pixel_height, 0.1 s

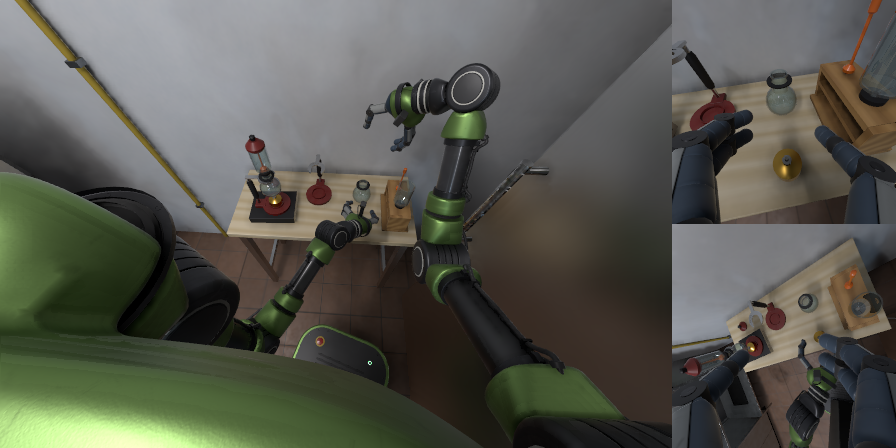R 124 386 519, -26 89 38, 85 40 -35, 76, tips 0 -47 146, 12 46 147, -12 46 147. L 92 684 483, 17 48 86, 95 15 -27, 68, tips 0 43 145, 12 -42 147, -12 -42 147. Camera 826, 0 85 52, 100 0 0

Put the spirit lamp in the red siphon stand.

R380143410500500500501t500500500i500500500m500500500 L359213112500500500501t500500500i500500500m500500500
